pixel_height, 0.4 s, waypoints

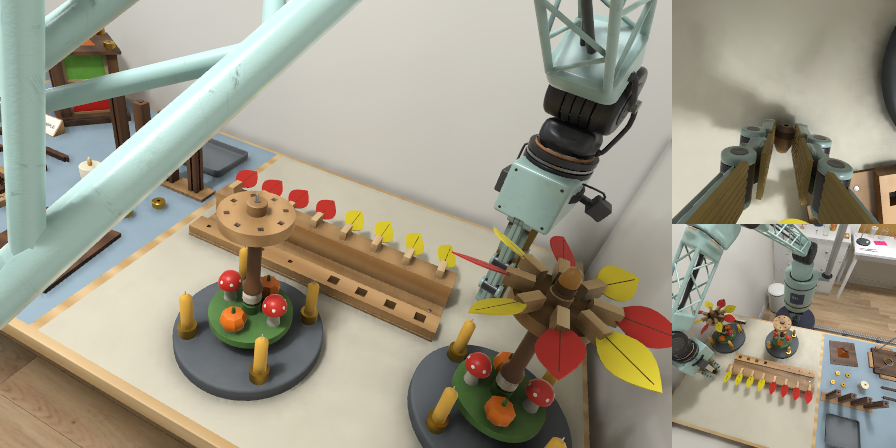R 337 472 532, -1 100 0, -68 0 -73, 19. Camera 512, 9 58 81, 99 -15 0

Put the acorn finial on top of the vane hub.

R491232164500500499490
